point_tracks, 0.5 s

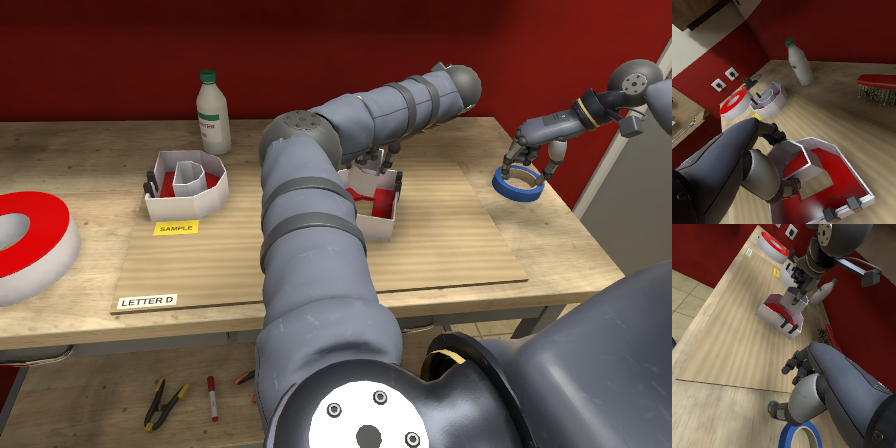R 356 -90 812, -7 74 67, -97 -20 12, 29, tips 15 16 125, 15 77 126, 6 43 74, -10 40 66, -21 39 60. L 58 -114 815, -15 65 75, 97 23 -1, 49, tips 16 -15 124, 24 -78 125, 6 -79 125, -10 -43 56, -22 -41 51. Base. Camera 587, 6 -74 -67
0: (547.8, 118.6, 0.731)
1: (535.7, 177.9, 0.809)
2: (509.4, 173.2, 0.815)
3: (0.015, 0.016, 0.125)
4: (0.015, 0.077, 0.126)
5: (0.006, 0.043, 0.074)
6: (-0.010, 0.040, 0.066)
7: (-0.021, 0.039, 0.060)
10: (379.5, 109.7, 0.726)
11: (382.9, 167.1, 0.815)
12: (347.7, 158.9, 0.815)
13: (0.016, -0.015, 0.124)
14: (0.024, -0.078, 0.125)
15: (0.006, -0.079, 0.125)
16: (-0.010, -0.043, 0.056)
17: (-0.022, -0.041, 0.051)
base: (0.000, 0.000, 0.000)

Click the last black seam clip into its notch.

0: (547.7, 118.6, 0.731)
1: (535.5, 178.0, 0.809)
2: (509.3, 173.2, 0.815)
3: (0.015, 0.017, 0.124)
4: (0.016, 0.077, 0.125)
6: (-0.010, 0.041, 0.066)
10: (377.0, 128.1, 0.749)
11: (377.3, 181.4, 0.838)
12: (350.2, 175.2, 0.838)
13: (0.017, -0.039, 0.119)
14: (0.023, -0.065, 0.123)
15: (0.006, -0.068, 0.122)
17: (-0.021, -0.041, 0.051)
